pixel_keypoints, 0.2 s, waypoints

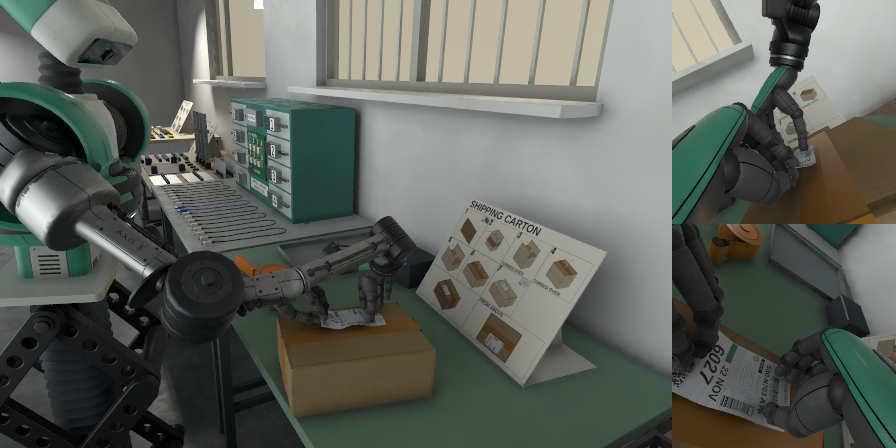R 68 173 918, 0 94 35, -11 -35 93, 30, tips 16 24 125, 21 69 125, 4 70 126, -13 70 122, -27 72 109. L -28 178 885, 77 61 20, -63 78 7, 0, tips 15 -37 124, 21 -48 125, 4 -49 125, -12 -46 121, -28 -49 109. Base. Camera 574, 1 -95 -31

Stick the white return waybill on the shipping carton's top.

R534554504534642507530625501t499500500i500501501m500500500r500500500l499499500 L436580500482639500488628500t501492497i499507497m500502499r500500500l500499500 B500500500
